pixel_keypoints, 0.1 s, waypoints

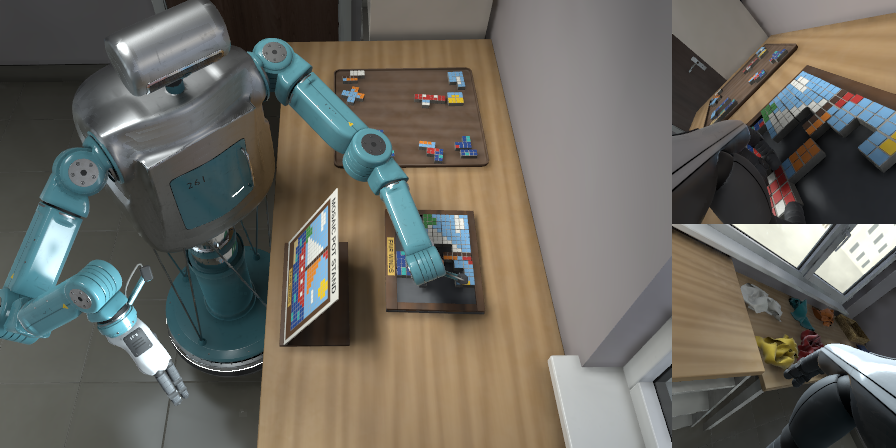R -316 271 1124, 2 58 82, 65 62 -45, 96, tips 15 -12 123, 21 106 124, 4 106 125. L 208 112 1489, 2 57 82, -4 82 -57, 26, tips 16 -18 107, 16 -74 108, 6 -45 63. Base. Camera 1299, -2 -58 -82

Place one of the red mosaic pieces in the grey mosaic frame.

R311678500 L589527500584581499584553501t500501500i500499500m500500500 B500500499
